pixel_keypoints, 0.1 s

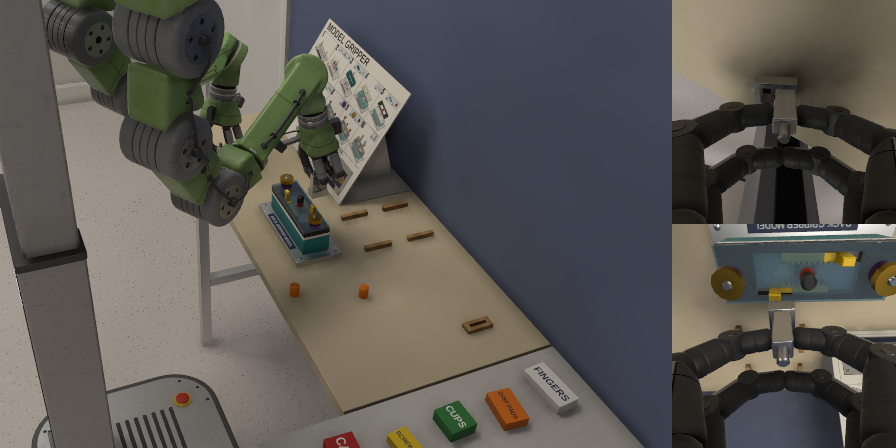R -25 -91 1615, 12 73 67, -42 -58 70, 9, tips 18 -13 130, 18 12 131, -18 6 128, -18 -6 128. L -284 -158 1856, -17 88 44, 88 34 -34, 11, tips 18 13 130, 18 -13 131, -18 -6 128, -18 6 128. Base. Camera 1050, 8 -79 -60

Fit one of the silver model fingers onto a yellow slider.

R477362499487437501483429497t500505497i500491495m500496498r500503498 L385328500383401501377398499t500493496i500512494m500505497r500495497 B500500500
